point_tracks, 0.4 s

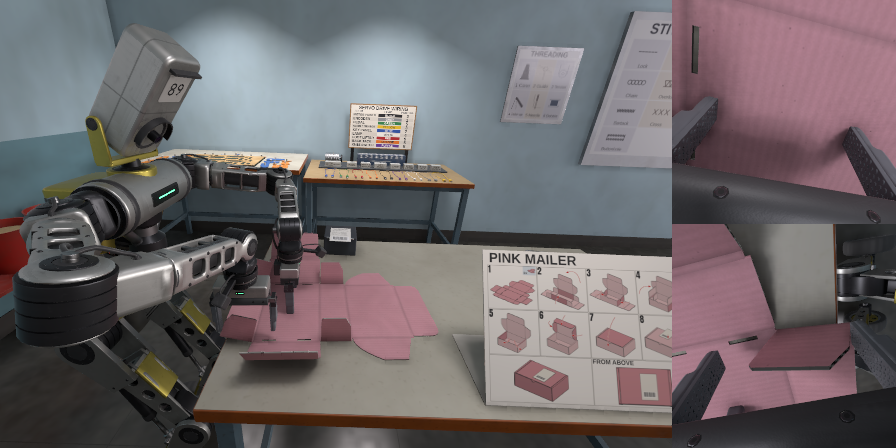R -205 230 687, -4 91 41, -100 -1 -7, 110. L -127 206 862, -3 92 39, 6 39 -92, 110. Base. Camera 541, 4 -92 -39
0: (241.0, 280.1, 0.638)
1: (274.3, 323.3, 0.692)
2: (216.5, 323.9, 0.683)
10: (289.7, 258.1, 0.816)
11: (289.1, 309.5, 0.802)
12: (292.5, 282.0, 0.922)
base: (0.000, 0.000, 0.000)

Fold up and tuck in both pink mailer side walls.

0: (254.2, 271.0, 0.630)
1: (287.3, 315.2, 0.685)
2: (229.1, 316.0, 0.676)
10: (290.1, 264.5, 0.823)
11: (289.2, 315.6, 0.810)
12: (292.6, 287.4, 0.929)
